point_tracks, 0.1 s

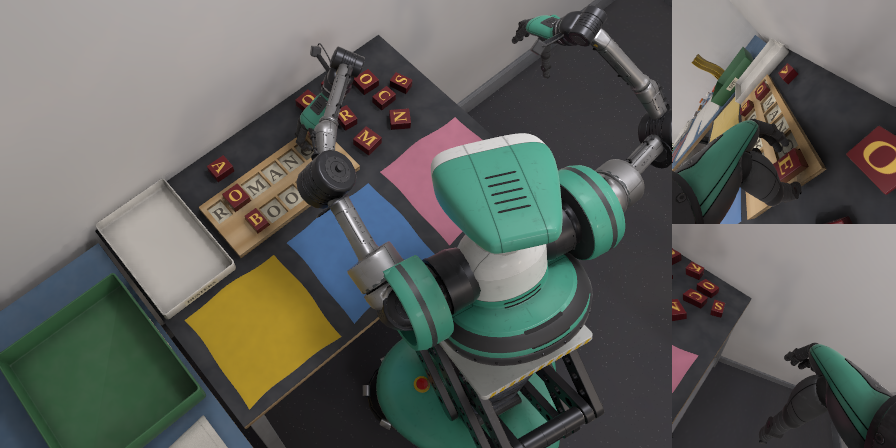R 455 -392 1662, 4 44 90, -47 -79 40, 96, tips 15 -12 123, 21 106 124, 4 106 125, -13 107 122, -28 104 102. L -45 -215 1758, 11 51 85, 78 -57 25, 55, tips 15 -12 125, 24 -82 126, 7 -81 126, -10 -40 63, -21 -39 57. Base. Camera 1520, -4 -44 -90
0: (542.2, 18.8, 1.554)
1: (545.3, 72.1, 1.639)
2: (516.4, 37.5, 1.686)
3: (0.015, -0.012, 0.123)
4: (0.021, 0.106, 0.124)
5: (0.004, 0.106, 0.125)
6: (-0.013, 0.107, 0.122)
7: (-0.028, 0.104, 0.102)
10: (310.1, 103.7, 1.656)
11: (328.8, 127.6, 1.767)
12: (304.7, 144.0, 1.749)
13: (0.015, -0.012, 0.125)
14: (0.024, -0.082, 0.126)
15: (0.007, -0.081, 0.126)
16: (-0.010, -0.040, 0.063)
17: (-0.021, -0.039, 0.057)
base: (0.000, 0.000, 0.000)

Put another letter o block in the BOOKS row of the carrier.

0: (542.2, 18.8, 1.554)
1: (545.3, 72.1, 1.639)
2: (516.4, 37.6, 1.685)
10: (310.1, 103.7, 1.656)
11: (328.7, 127.6, 1.767)
12: (304.8, 143.9, 1.749)
15: (0.007, -0.080, 0.126)
16: (-0.010, -0.041, 0.066)
17: (-0.021, -0.039, 0.059)
